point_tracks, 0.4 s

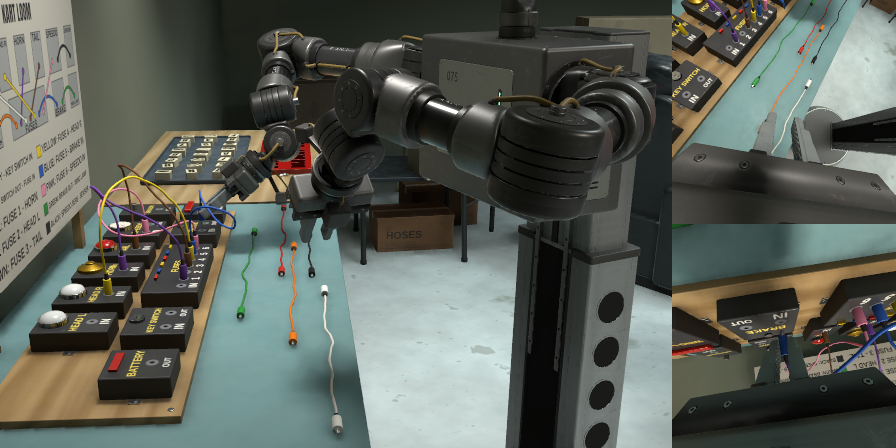R -267 -28 1603, -76 65 5, 19 29 -94, 12. L -30 11 1155, -22 55 80, 93 -12 34, 23. Base. Camera 536, -1 -95 -30
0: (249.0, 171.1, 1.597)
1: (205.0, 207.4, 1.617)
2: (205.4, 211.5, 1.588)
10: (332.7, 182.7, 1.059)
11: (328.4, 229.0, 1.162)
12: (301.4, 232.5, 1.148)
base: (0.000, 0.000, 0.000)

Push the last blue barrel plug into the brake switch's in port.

0: (248.7, 177.4, 1.597)
1: (205.1, 214.4, 1.614)
2: (205.3, 217.2, 1.596)
10: (332.7, 182.8, 1.059)
11: (328.4, 229.1, 1.163)
12: (301.4, 232.5, 1.148)
